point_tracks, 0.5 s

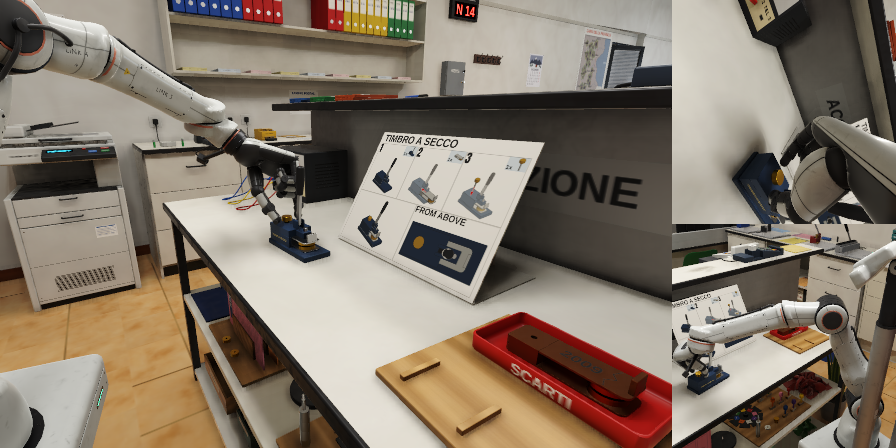R -122 -26 920, 36 93 -9, 72 -21 66, 27, tips 19 33 176, 22 99 178, 9 63 94, -14 57 84, -31 58 76. Base. Camera 323, -1 -96 -29
0: (269.2, 168.2, 0.931)
1: (277.9, 214.5, 0.904)
2: (293.2, 210.8, 0.935)
3: (0.019, 0.033, 0.176)
4: (0.022, 0.099, 0.178)
5: (0.009, 0.063, 0.094)
6: (-0.014, 0.057, 0.084)
7: (-0.031, 0.058, 0.076)
base: (0.000, 0.000, 0.000)

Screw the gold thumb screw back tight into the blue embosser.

0: (256.9, 131.8, 0.912)
1: (260.1, 179.6, 0.889)
2: (278.7, 177.2, 0.918)
3: (0.021, 0.031, 0.176)
4: (0.021, 0.103, 0.178)
5: (0.009, 0.062, 0.104)
6: (-0.014, 0.057, 0.092)
7: (-0.030, 0.054, 0.082)
